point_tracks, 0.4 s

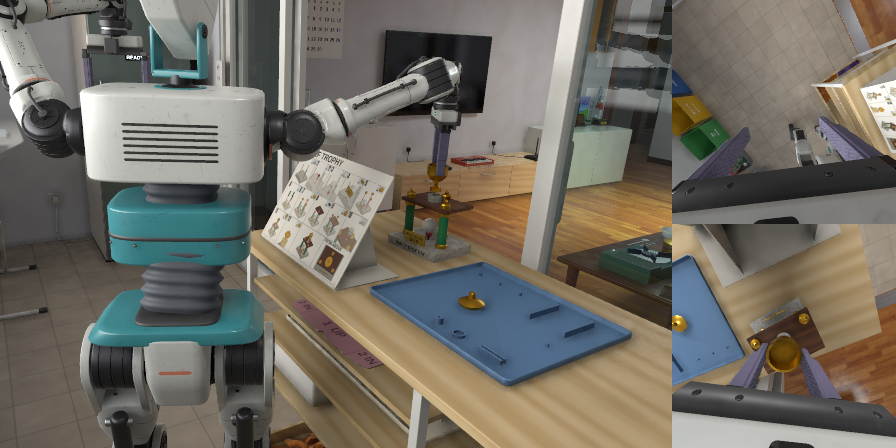R 285 -155 1560, -5 95 32, -1 -32 95, 59. L -578 -328 1487, -5 95 32, 99 1 12, 128. Base. Camera 567, 5 -95 -32
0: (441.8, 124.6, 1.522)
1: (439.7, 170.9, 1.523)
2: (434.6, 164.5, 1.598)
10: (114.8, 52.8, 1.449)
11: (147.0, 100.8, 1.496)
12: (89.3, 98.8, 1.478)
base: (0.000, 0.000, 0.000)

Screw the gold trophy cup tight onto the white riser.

0: (441.5, 127.7, 1.524)
1: (439.2, 173.8, 1.527)
2: (434.4, 167.6, 1.598)
10: (114.7, 52.8, 1.449)
11: (146.9, 100.8, 1.496)
12: (89.2, 98.8, 1.478)
